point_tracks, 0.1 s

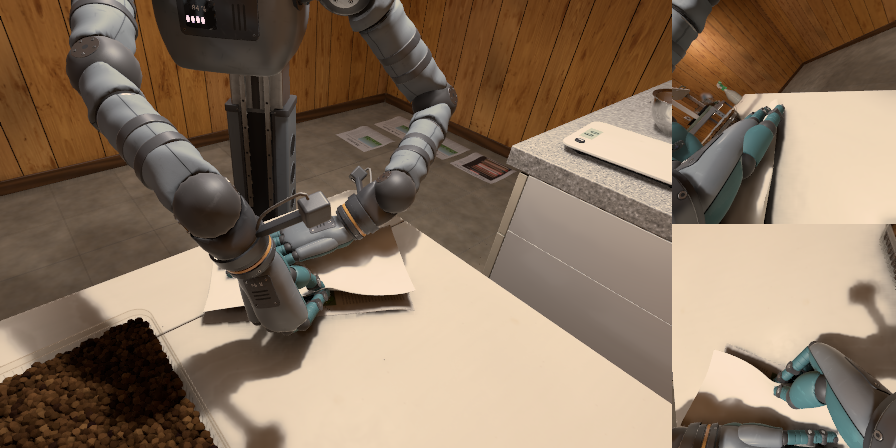R -24 95 562, 37 6 93, 13 99 -11, 0, tips 15 39 125, 23 49 125, 4 46 124, -11 42 119, -28 49 109. L -77 89 674, -33 83 45, 91 16 37, 33, tips 55 -104 75, 25 -146 94, 4 -157 98, -18 -146 96, -40 -124 85. Camera 1192, 6 -80 -60
0: (271.6, 303.1, 0.451)
1: (316.3, 285.2, 0.563)
2: (318.1, 300.0, 0.561)
3: (0.015, 0.039, 0.125)
4: (0.023, 0.049, 0.125)
5: (0.004, 0.046, 0.124)
6: (-0.011, 0.042, 0.119)
7: (-0.028, 0.049, 0.109)
10: (310.2, 216.0, 0.620)
11: (303.1, 279.6, 0.683)
12: (272.1, 275.9, 0.664)
13: (0.055, -0.104, 0.075)
14: (0.025, -0.146, 0.094)
15: (0.004, -0.157, 0.098)
16: (-0.018, -0.146, 0.096)
17: (-0.040, -0.124, 0.085)

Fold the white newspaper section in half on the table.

0: (269.7, 306.2, 0.454)
1: (314.1, 287.5, 0.567)
2: (315.8, 302.2, 0.565)
3: (0.018, 0.065, 0.114)
4: (0.019, 0.035, 0.118)
5: (0.005, 0.043, 0.122)
6: (-0.013, 0.048, 0.121)
10: (308.9, 218.6, 0.624)
11: (300.2, 280.8, 0.686)
12: (278.3, 278.7, 0.673)
14: (0.030, -0.138, 0.102)
15: (0.004, -0.149, 0.107)
16: (-0.017, -0.144, 0.099)
17: (-0.040, -0.125, 0.084)
